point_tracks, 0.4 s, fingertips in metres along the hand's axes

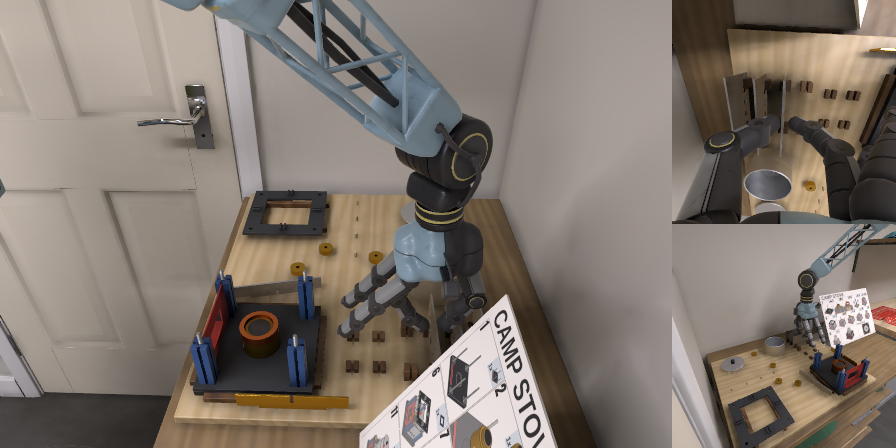R 141 137 733, 7 82 57, -100 3 8, 11, tips 0 -18 176, 30 125 157, 0 16 178, -30 122 159. Base. Camera 634, -2 -81 -58
0: (436.1, 252.5, 0.664)
1: (443.5, 317.5, 0.732)
2: (422.0, 317.8, 0.734)
3 thumb: (0.000, -0.018, 0.176)
4 index: (0.030, 0.125, 0.157)
5 middle: (0.000, 0.016, 0.178)
6 ring: (-0.030, 0.122, 0.159)
base: (0.000, 0.000, 0.000)

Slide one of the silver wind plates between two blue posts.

0: (436.0, 252.8, 0.665)
1: (440.7, 317.7, 0.733)
2: (424.8, 318.0, 0.735)
3 thumb: (0.000, -0.013, 0.176)
5 middle: (0.000, 0.011, 0.178)
6 ring: (-0.030, 0.126, 0.156)
